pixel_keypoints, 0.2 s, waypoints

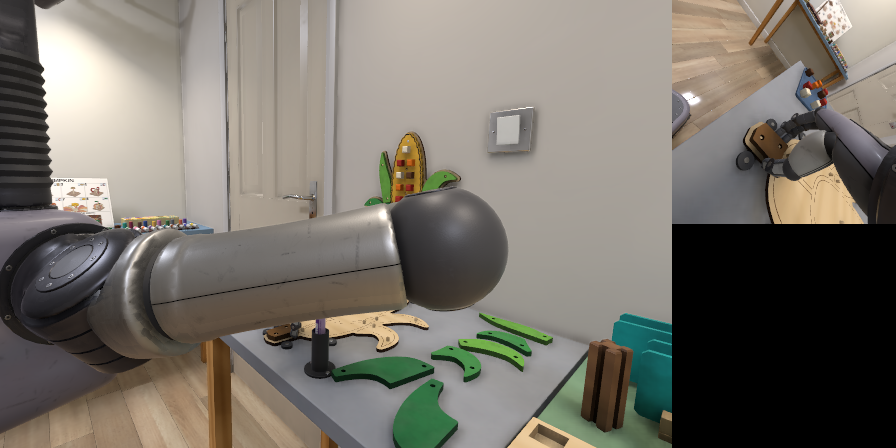R -91 187 617, -1 99 13, -66 -11 74, 33, tips 12 16 105, 20 61 105, 5 62 105, -8 36 47. Base. Camera 286, 2 -99 -13

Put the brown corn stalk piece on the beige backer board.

R449556500459660494441643505t500495500i500506500m500506500r500499502 B500500500
